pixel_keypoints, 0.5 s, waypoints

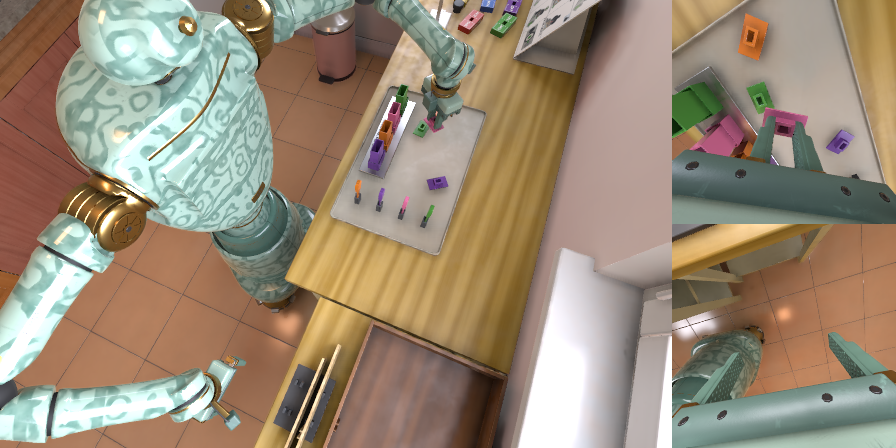R -261 390 838, 7 36 93, -44 85 -30, 110. L 273 -288 964, 7 36 93, 44 82 -36, 23. Base. Camera 1696, -7 -36 -93

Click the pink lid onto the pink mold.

R371746500 L583277493577334495576319492 B500500500
